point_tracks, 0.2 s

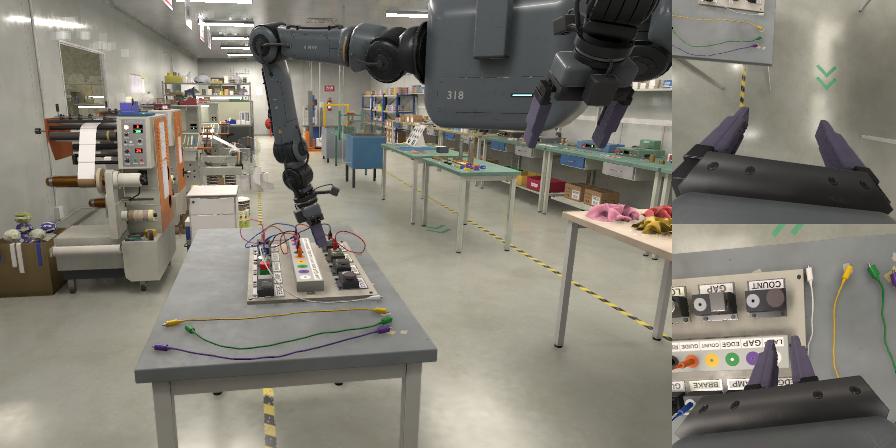R -45 51 1509, 31 90 30, 26 22 -94, 21. L 341 -130 751, -2 72 70, 100 0 3, 94. Base. Camera 1408, 1 -97 -24
0: (306.9, 203.3, 1.473)
1: (318.3, 238.5, 1.528)
2: (321.5, 241.9, 1.489)
10: (595.7, 59.3, 0.667)
11: (602.9, 135.7, 0.753)
12: (527.2, 135.6, 0.749)
base: (0.000, 0.000, 0.000)

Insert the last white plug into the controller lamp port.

0: (309.9, 216.0, 1.451)
1: (327.4, 248.3, 1.508)
2: (330.7, 252.1, 1.469)
10: (595.9, 59.3, 0.667)
11: (603.1, 135.7, 0.753)
12: (527.4, 135.6, 0.749)
